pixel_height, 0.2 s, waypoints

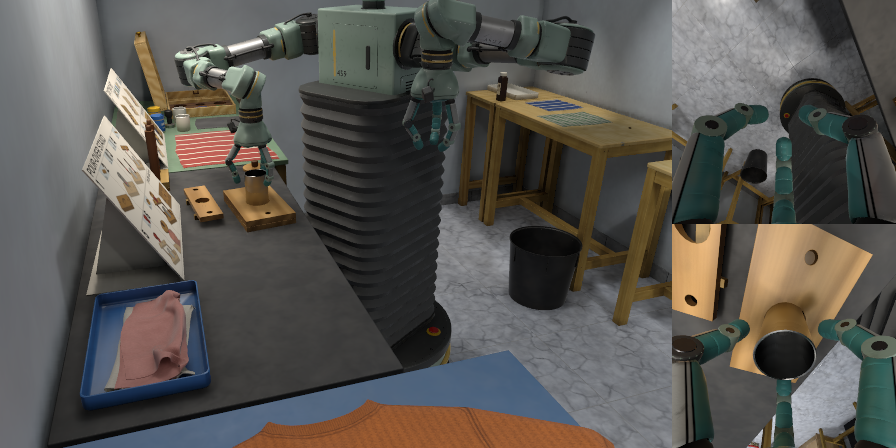R -215 507 1393, 0 100 0, 97 0 25, 77, tips 0 -47 147, 40 23 146, -40 23 146. L 193 338 1125, 0 100 0, -98 0 -21, 36, tips 0 26 147, 23 -14 147, -22 -13 147. Base. Camera 607, 0 42 91, 100 1 0

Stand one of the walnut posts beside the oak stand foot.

R254171114500500500489t500508500i493496500m507496500 L431141270500500500499i500500500m500500500 B500500500
